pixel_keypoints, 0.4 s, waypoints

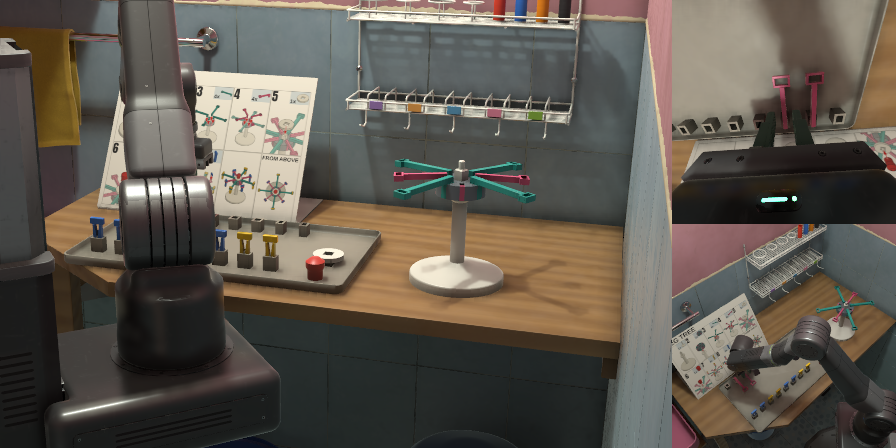R -287 -44 1891, 1 93 37, -96 -9 25, 24. Base. Camera 609, 1 -95 -31

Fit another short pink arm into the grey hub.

R344388503 B500500500
